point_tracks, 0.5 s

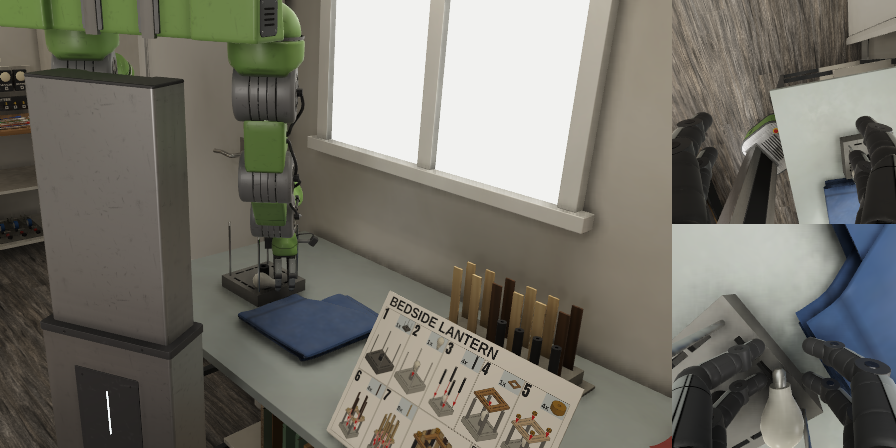R -143 161 1814, -4 94 34, 13 34 -93, 34, tips 18 -25 147, 18 25 147, -18 25 147, -18 -25 147. L -591 -169 1829, -3 94 34, 87 -14 47, 126, tips 18 74 147, 18 -74 147, -18 -74 147, -18 74 147. Base. Camera 826, 4 -94 -34
0: (283.5, 240.9, 1.773)
1: (282.5, 277.3, 1.839)
2: (283.7, 285.6, 1.790)
3: (0.018, -0.025, 0.147)
4: (0.018, 0.025, 0.147)
5: (-0.018, 0.025, 0.147)
6: (-0.018, -0.025, 0.147)
10: (118.8, 119.2, 1.789)
11: (148.7, 159.7, 1.863)
12: (94.8, 164.7, 1.795)
13: (0.018, 0.074, 0.147)
14: (0.018, -0.074, 0.147)
15: (-0.018, -0.074, 0.147)
16: (-0.018, 0.074, 0.147)
base: (0.000, 0.000, 0.000)

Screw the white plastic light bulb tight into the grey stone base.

0: (279.1, 240.1, 1.776)
1: (277.8, 276.4, 1.842)
2: (279.4, 284.7, 1.793)
10: (118.9, 119.2, 1.789)
11: (148.7, 159.7, 1.863)
12: (94.8, 164.7, 1.795)
